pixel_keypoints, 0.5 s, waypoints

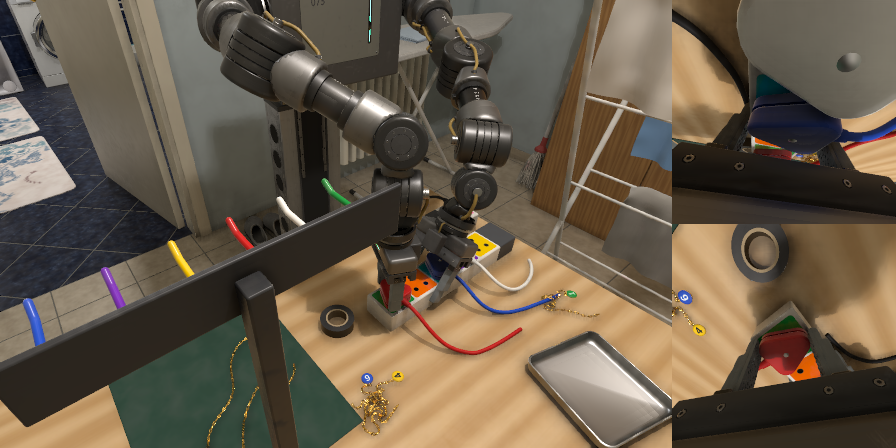R 95 119 755, 2 80 60, -20 -58 79, 57. L 164 116 813, -39 87 30, 60 48 -64, 68. Camera 618, -2 -79 -61

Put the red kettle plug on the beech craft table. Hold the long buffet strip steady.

R557507485558608491546568482 L611516511598613514569579506
